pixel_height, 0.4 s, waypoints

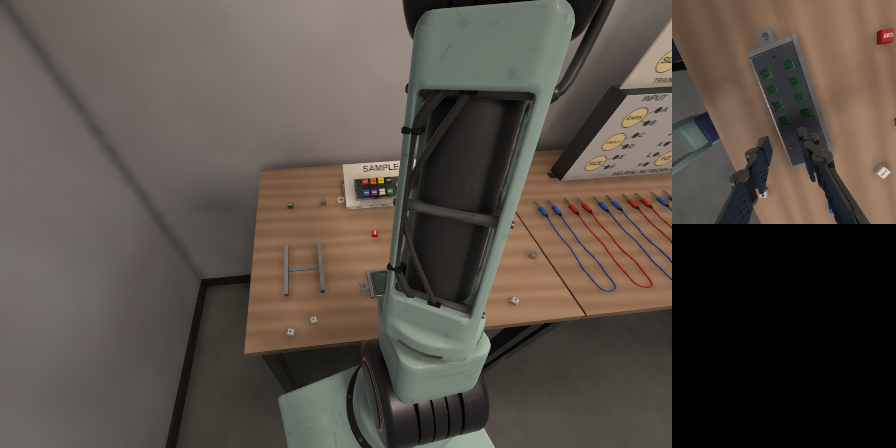R 215 596 342, -1 100 1, -2 -1 100, 36. Base. Camera 665, 0 77 64, 100 0 0

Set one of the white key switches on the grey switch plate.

R473300057499528500500 B500500500
